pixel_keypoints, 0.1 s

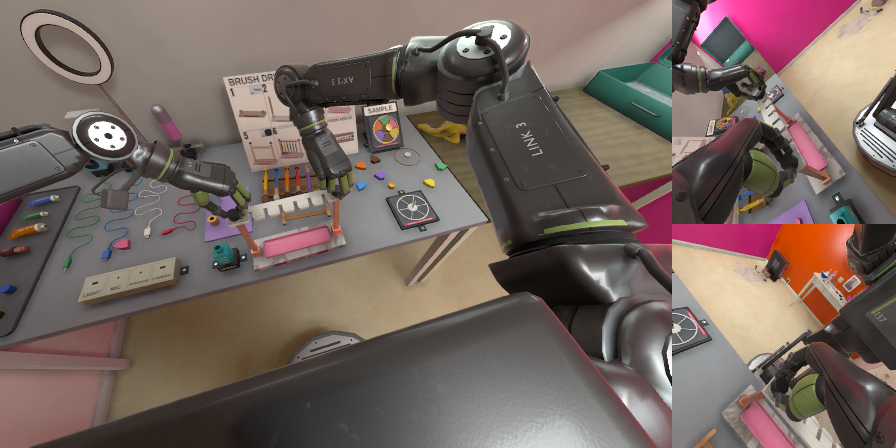R 1 -87 540, 1 55 83, 58 67 -45, 16, tips 14 32 123, 24 62 125, 8 63 125, -10 40 62, -21 39 56. L -231 -26 496, 0 55 84, -97 19 -12, 16, tips 16 -31 123, 24 -63 124, 5 -61 123, -10 -40 61, -21 -40 55. Base. Head -16 56. Camera 625, 0 -55 -83

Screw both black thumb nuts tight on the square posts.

R499382497498440493501448504t506535483i496479492m497479490r500500497l500500498 L369421498391482501401480497t502472489i497516495m500511496r500500497l500500498 B500500500
